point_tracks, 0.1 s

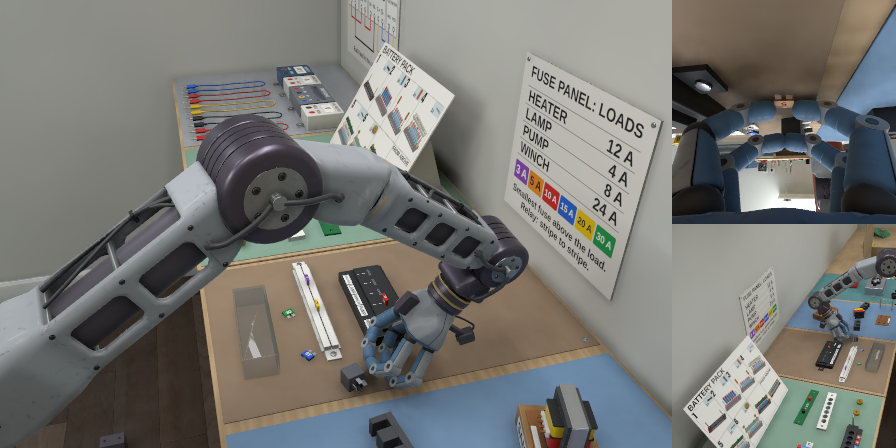R 59 218 926, -62 72 31, 18 51 -84, 13, tips 18 -14 130, 18 15 130, -18 6 130, -18 -6 130. Base. Camera 681, -1 -85 -52
0: (427.2, 313.9, 0.889)
1: (371.4, 359.6, 0.940)
2: (376.5, 375.3, 0.912)
3: (0.018, -0.014, 0.130)
4: (0.018, 0.015, 0.130)
5: (-0.018, 0.006, 0.130)
6: (-0.018, -0.006, 0.130)
base: (0.000, 0.000, 0.000)

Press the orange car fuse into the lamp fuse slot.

0: (427.0, 315.2, 0.890)
1: (371.4, 360.8, 0.941)
2: (376.5, 376.6, 0.913)
3: (0.018, -0.015, 0.130)
4: (0.018, 0.016, 0.130)
5: (-0.018, 0.007, 0.130)
6: (-0.018, -0.007, 0.130)
